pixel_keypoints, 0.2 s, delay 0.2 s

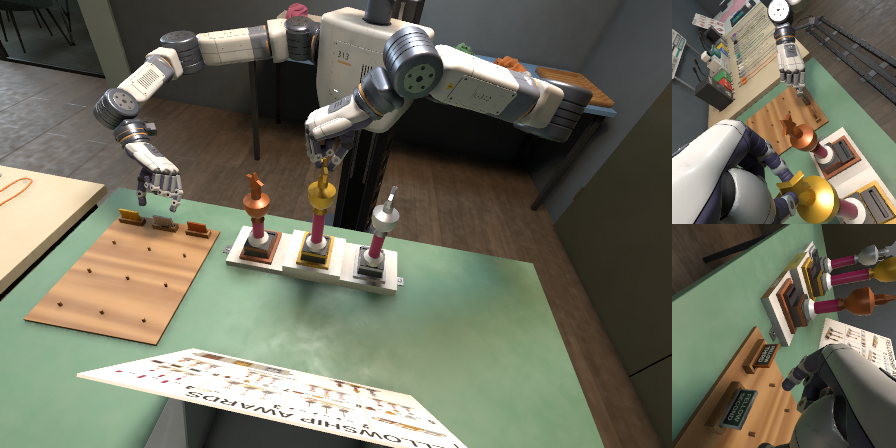R -420 -49 770, -18 97 16, 98 18 -2, 38, tips 15 10 124, 15 83 126, 6 44 74, -10 40 66, -21 39 59. L -20 -110 596, -12 72 69, 99 17 0, 0, tips 13 -36 123, 17 -59 124, 6 -44 64, -10 -41 58, -22 -41 52. Base. Camera 1417, 12 -71 -69

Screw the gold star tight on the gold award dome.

R327391501310464501337471500t500500500i500500500m500500500r500500499l499500500 L497299480496396492483400476t500503500i500501499m500501501r500500500l500500500 B500500500
